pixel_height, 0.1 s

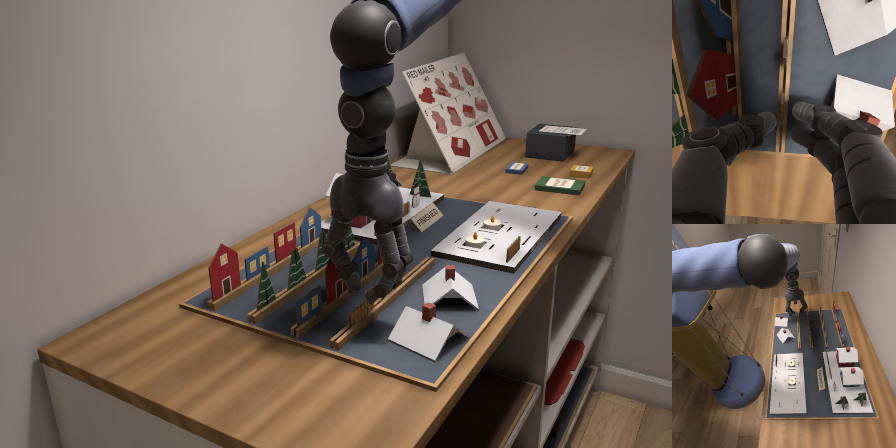R 27 435 861, -3 100 3, 84 4 -54, 16, tips 0 -20 176, 15 18 178, -15 19 178. Base. Camera 513, -1 37 93, 100 4 0

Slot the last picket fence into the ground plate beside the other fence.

R361298052500500501499t500500500i500500500m500500500 B500500500
